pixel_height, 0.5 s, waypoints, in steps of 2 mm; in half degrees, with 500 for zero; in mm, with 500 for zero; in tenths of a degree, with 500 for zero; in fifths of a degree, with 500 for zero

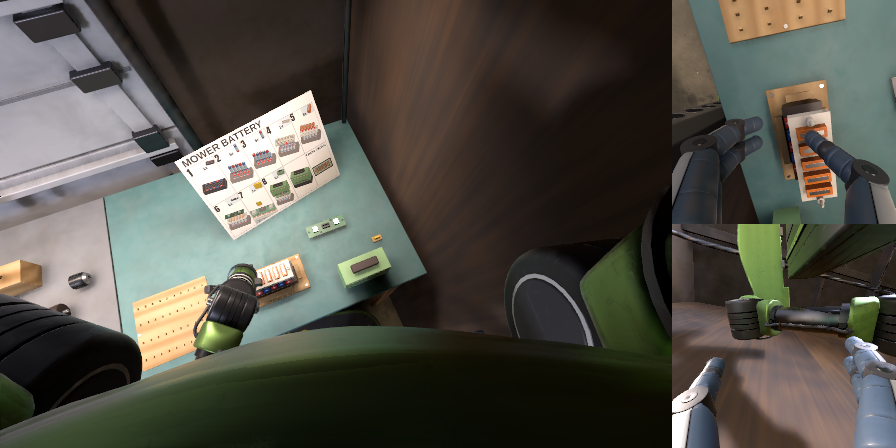R 229 519 -60, 3 -99 -13, 9 13 -99, 126, tips 0 -75 146, 12 74 147, -12 74 147. L -224 820 133, -9 100 -1, -11 0 99, 45, tips 0 31 145, 12 -31 147, -12 -30 146. Base. Head -7 68. Camera 1794, 0 93 37, 100 0 0

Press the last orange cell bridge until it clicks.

R487387638499500500500t500500500i500500500m500500500 L251293482499500500501t500501501i500500500m500499500 B500500500 E500500
